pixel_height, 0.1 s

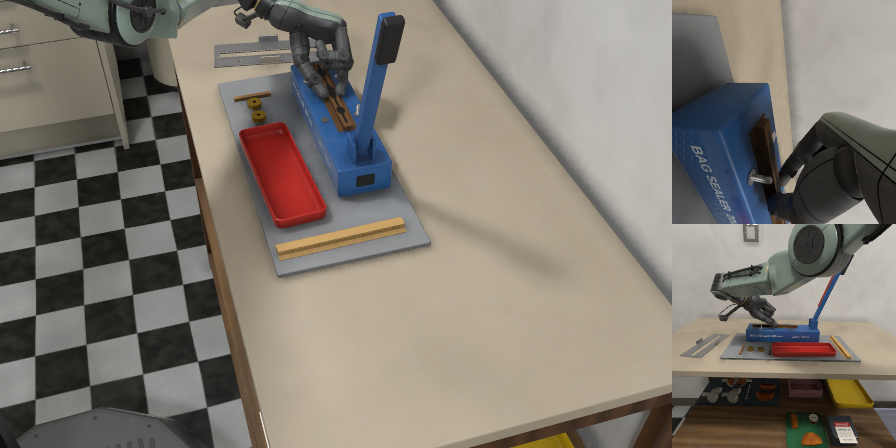R -15 751 1120, 23 64 -73, 96 -1 29, 2, tips 19 41 149, 22 71 150, 8 53 84, -13 49 75. Camera 838, -1 69 72, 100 1 0

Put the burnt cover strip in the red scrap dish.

R330085090500500500498t500505499i501496499m500500500r500501499
